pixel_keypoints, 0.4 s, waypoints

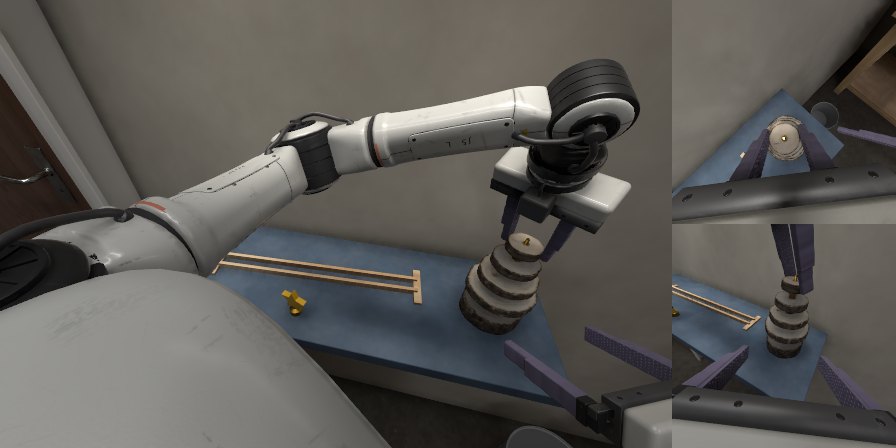R 329 181 435, -15 -13 98, 98 -11 14, 128. L 313 29 473, 31 54 78, 64 50 -59, 52. Base. Head 49 40. Camera 516, 0 -77 -64

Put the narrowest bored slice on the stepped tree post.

R813765501 L707460504716547496664507510 B500500500
